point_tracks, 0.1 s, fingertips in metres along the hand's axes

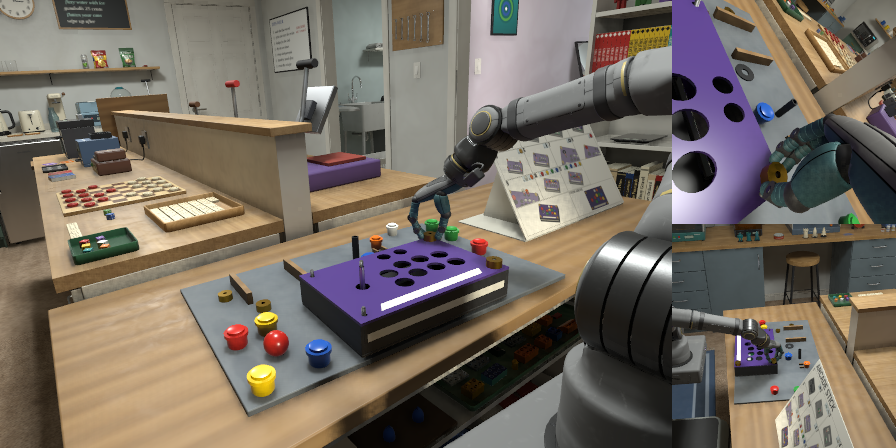R 175 17 796, 8 95 31, -84 -11 54, 18, tips 13 24 104, 21 54 105, 5 56 105. Base. Camera 358, -6 -95 -31
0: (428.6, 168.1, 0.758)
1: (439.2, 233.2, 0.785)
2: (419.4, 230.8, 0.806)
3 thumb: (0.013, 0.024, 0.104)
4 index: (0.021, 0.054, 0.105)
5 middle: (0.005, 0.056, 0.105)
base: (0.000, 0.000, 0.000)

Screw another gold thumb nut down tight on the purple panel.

0: (429.3, 168.9, 0.759)
1: (433.6, 234.2, 0.787)
2: (425.2, 231.0, 0.806)
3 thumb: (0.014, 0.034, 0.101)
4 index: (0.020, 0.050, 0.104)
5 middle: (0.005, 0.051, 0.103)
